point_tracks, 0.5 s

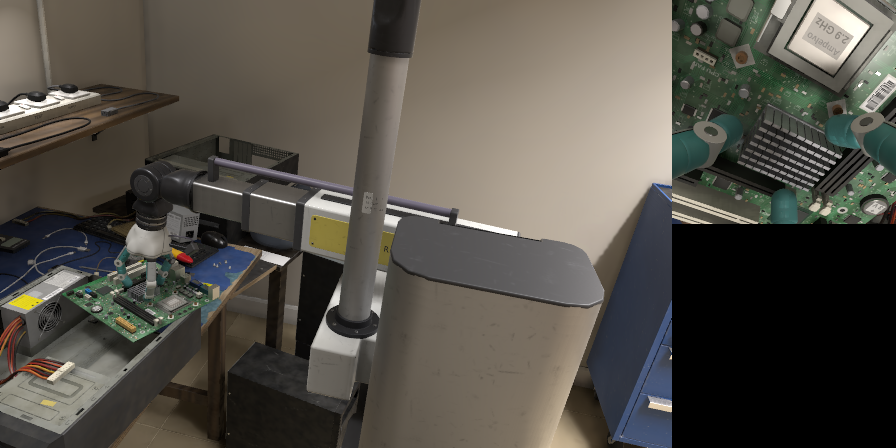R -411 132 1165, -22 88 42, -56 24 -80, 57, tips 0 -37 147, 31 18 147, -32 18 147. Camera 784, 10 -91 -41
0: (148.9, 235.7, 1.115)
1: (159.1, 278.4, 1.196)
2: (129.1, 290.1, 1.135)
3: (0.000, -0.037, 0.147)
4: (0.031, 0.018, 0.147)
5: (-0.032, 0.018, 0.147)

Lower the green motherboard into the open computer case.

0: (149.0, 237.7, 1.117)
1: (158.9, 280.2, 1.197)
2: (129.4, 291.8, 1.137)
3: (0.000, -0.035, 0.147)
5: (-0.030, 0.017, 0.147)
